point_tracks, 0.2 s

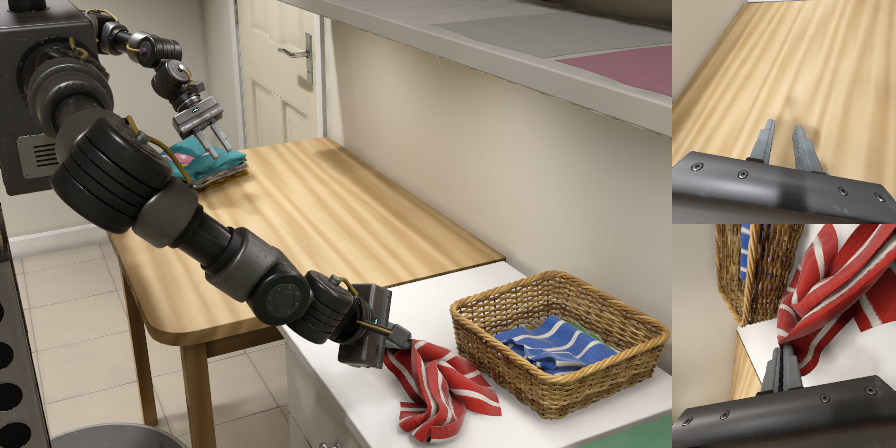R 97 173 1154, 59 31 74, -15 95 -28, 2. L -269 -170 1805, 57 81 -10, -79 52 -32, 26. Camera 691, -2 -91 -40
0: (354.3, 321.1, 1.065)
1: (401.3, 331.5, 1.157)
2: (399.4, 346.3, 1.151)
10: (191.1, 108.6, 1.817)
11: (211.3, 154.6, 1.798)
12: (227.9, 145.0, 1.813)

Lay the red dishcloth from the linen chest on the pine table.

0: (347.5, 296.4, 1.062)
1: (394.8, 309.5, 1.154)
2: (393.2, 322.7, 1.148)
10: (191.0, 108.6, 1.817)
11: (211.3, 154.7, 1.798)
12: (227.8, 145.0, 1.813)
